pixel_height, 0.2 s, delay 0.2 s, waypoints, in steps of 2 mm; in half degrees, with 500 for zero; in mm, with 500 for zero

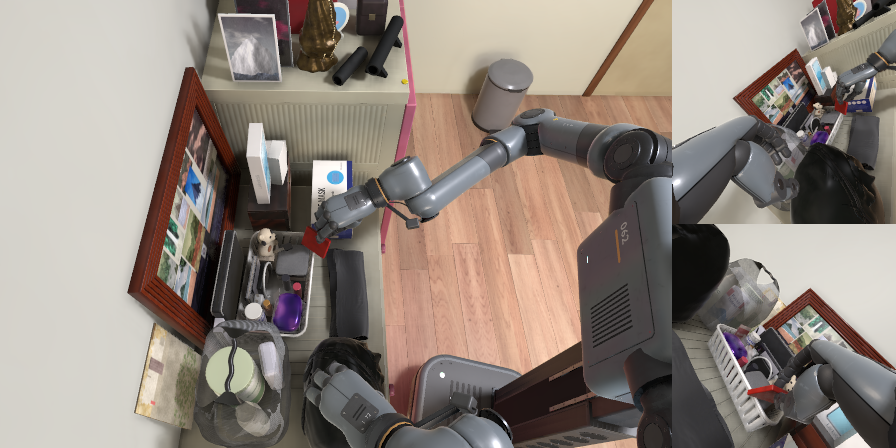R -14 843 475, -50 86 -5, -77 -47 -43, 0, tips 16 38 122, 24 56 124, 6 45 63, -14 43 57. L 28 698 124, -7 98 19, 78 18 -61, 30, tips 17 -24 123, 26 -70 125, 6 -70 125, -15 -70 121. Camera 2058, 1 86 51, 100 -2 0

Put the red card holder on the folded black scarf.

R332239605488530513500t501506498i499494497m500500500r500499500 L346391680500498500500t500500500i500501500r500500500
